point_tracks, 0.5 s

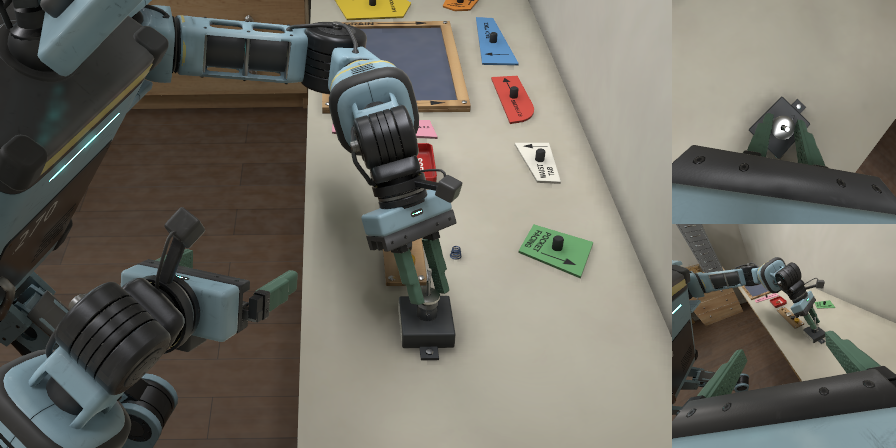R -104 49 978, 38 -22 90, 92 17 -35, 110. L 121 86 1263, 28 95 17, -84 32 -44, 31. Base. Camera 884, -1 -81 -59
0: (170.0, 305.7, 0.871)
1: (178.5, 259.5, 1.001)
2: (291.0, 283.2, 0.955)
10: (403.1, 201.8, 1.242)
11: (411.8, 295.2, 1.252)
12: (442.5, 281.6, 1.274)
base: (0.000, 0.000, 0.000)

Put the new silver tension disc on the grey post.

0: (170.1, 305.9, 0.870)
1: (178.6, 259.6, 1.001)
2: (291.2, 283.4, 0.955)
10: (403.0, 199.5, 1.240)
11: (407.2, 295.1, 1.246)
12: (447.0, 277.5, 1.275)
